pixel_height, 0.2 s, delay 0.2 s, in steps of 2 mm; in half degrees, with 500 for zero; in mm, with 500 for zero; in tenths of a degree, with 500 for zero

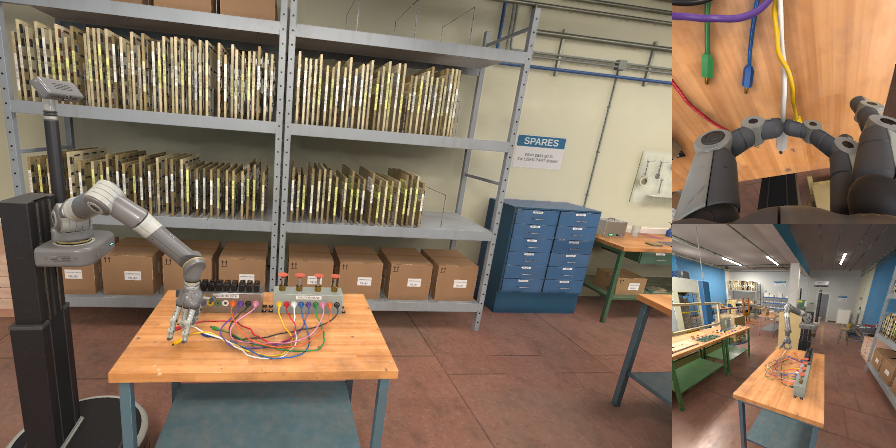R -548 843 1410, -5 100 -2, -14 -3 -99, 0, tips 0 -13 159, 30 95 176, 0 8 161, -30 95 176. Base. Camera 925, 2 24 97, 100 -8 0

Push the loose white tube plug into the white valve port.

R194317059508532499500t500516489i500500500m500475482r500500500 B500500500
